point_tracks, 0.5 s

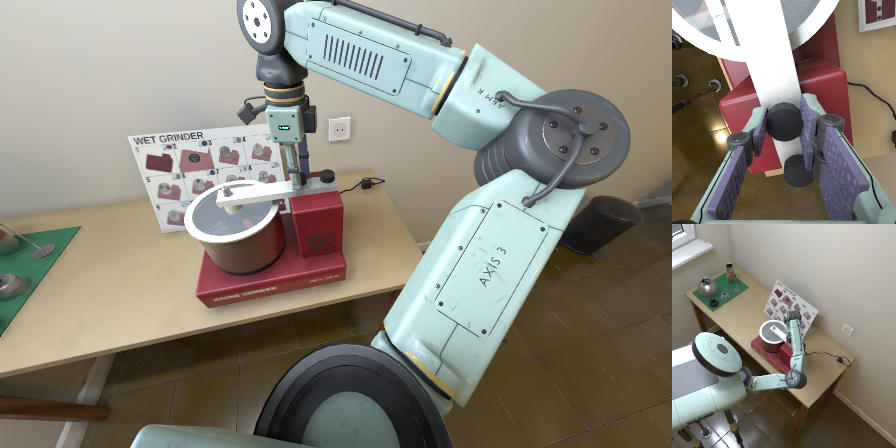R -81 -102 475, 0 69 73, 3 -73 69, 29. Base. Head 8 47. Camera 1346, 0 -68 -73
0: (288.0, 116.4, 0.387)
1: (294.8, 181.9, 0.458)
2: (298.4, 168.4, 0.492)
base: (0.000, 0.000, 0.000)
head: (0.139, 0.821)

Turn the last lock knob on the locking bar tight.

0: (288.0, 116.4, 0.387)
1: (294.6, 183.7, 0.454)
2: (298.7, 166.9, 0.496)
head: (0.140, 0.820)
